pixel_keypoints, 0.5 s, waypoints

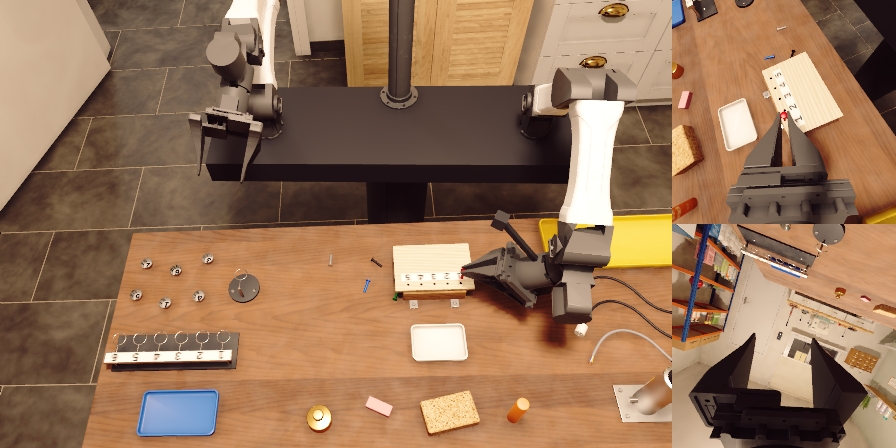R -211 -93 1022, -13 96 -25, 98 17 12, 75. L 240 84 1014, -64 26 72, 32 -77 56, 9. Camera 1008, -7 -55 -83

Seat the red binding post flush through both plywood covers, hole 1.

R397334500 L693560517634570510633584515
